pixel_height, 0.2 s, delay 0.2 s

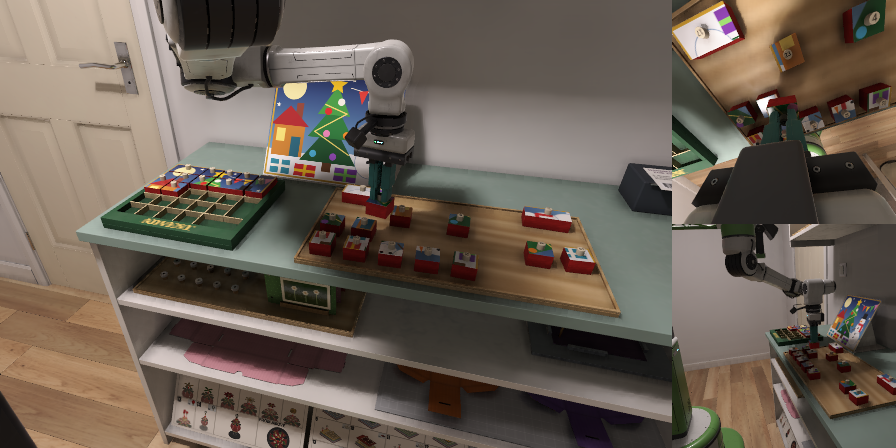R 86 359 695, 0 100 0, 89 0 -46, 12. Base. Camera 467, 0 52 85, 100 0 0

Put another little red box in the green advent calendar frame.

R331182111500533501488 B500500500
